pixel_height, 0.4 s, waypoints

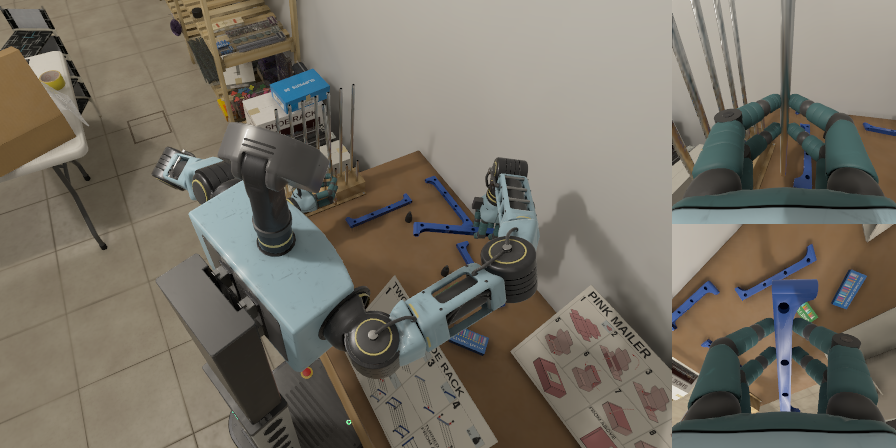R 382 1003 714, 0 100 0, -12 0 -99, 14, tips 19 -15 131, 19 15 131, -19 15 131, -19 -15 131. L -21 1078 949, 79 -6 61, 61 -3 -79, 4, tips 19 11 131, 19 -9 130, -19 -9 131, -19 11 130. Base. Camera 1273, -1 81 59, 100 1 0

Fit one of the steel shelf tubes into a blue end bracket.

R483230269500500500486t500504499i500491496m500493498r500509497 L384175181498493504496t500488495i500518491m500519490r500484492 B500500500
